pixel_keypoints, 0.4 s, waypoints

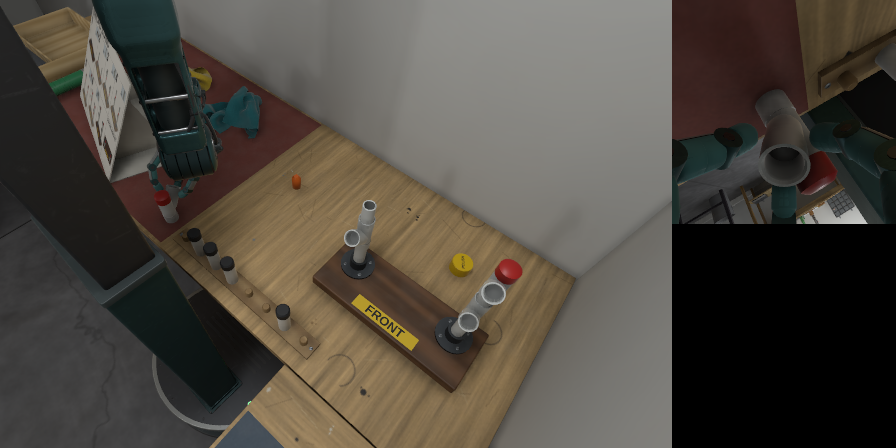R -406 -89 972, -26 95 18, 12 21 -97, 43, tips 0 -30 152, 25 15 153, -26 15 152. Base. Camera 832, 6 -58 -81

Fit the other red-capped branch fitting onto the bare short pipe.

R347375500339444485336447515t500525491i470483485m528483486 B500500500
